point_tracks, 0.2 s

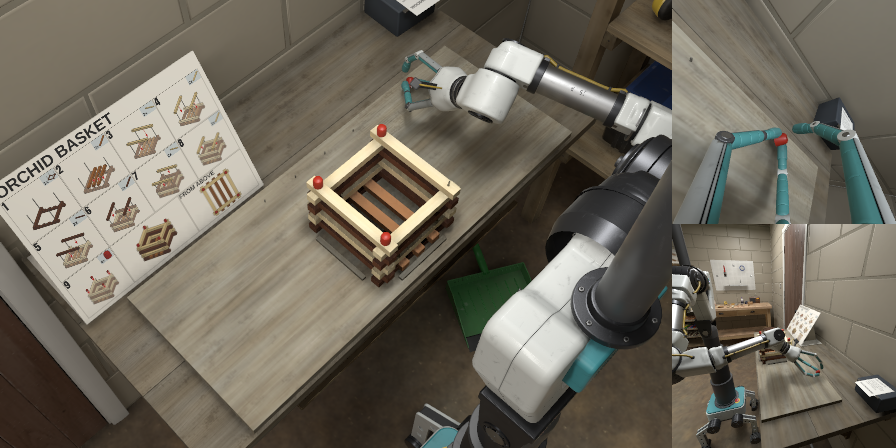R 151 -295 1596, -39 -27 88, 60 -80 2, 21, tips 0 -11 199, 19 11 200, -17 6 202. Base. Camera 1264, -1 -52 -85
0: (438.4, 85.7, 1.491)
1: (402.7, 86.8, 1.596)
2: (414.7, 70.9, 1.597)
3: (0.000, -0.011, 0.199)
4: (0.019, 0.011, 0.200)
5: (-0.017, 0.006, 0.202)
base: (0.000, 0.000, 0.000)

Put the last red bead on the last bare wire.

0: (440.6, 92.4, 1.499)
1: (406.0, 85.4, 1.600)
2: (413.7, 75.5, 1.600)
3: (0.000, -0.002, 0.196)
4: (0.019, 0.011, 0.201)
5: (-0.004, -0.006, 0.196)
